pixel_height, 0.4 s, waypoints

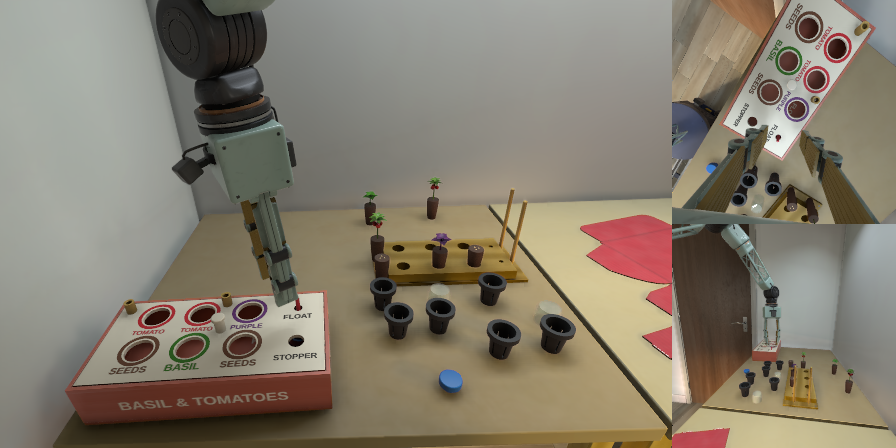R -105 344 463, 8 100 4, -46 0 89, 64. Base. Camera 487, -2 48 88, 100 4 0

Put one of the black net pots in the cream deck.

R349256136495445505500 B500500500
